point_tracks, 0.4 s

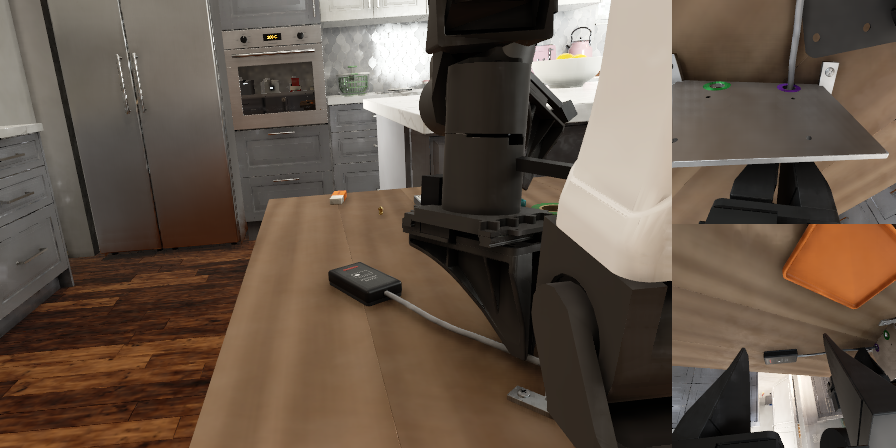R 185 -56 586, -29 96 -6, 67 16 -73, 75. L 133 84 360, -1 98 19, -81 11 -57, 4. Camera 207, -7 -96 -27
0: (521.0, 78.2, 0.593)
1: (459.1, 171.7, 0.621)
2: (532.6, 178.9, 0.552)
10: (534.9, 172.6, 0.337)
11: (511.3, 344.3, 0.353)
12: (531.1, 336.5, 0.367)

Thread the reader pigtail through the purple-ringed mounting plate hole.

0: (521.0, 78.2, 0.593)
1: (459.1, 171.6, 0.621)
2: (532.5, 178.8, 0.552)
10: (539.2, 172.6, 0.335)
11: (516.7, 344.7, 0.352)
12: (533.4, 337.8, 0.364)
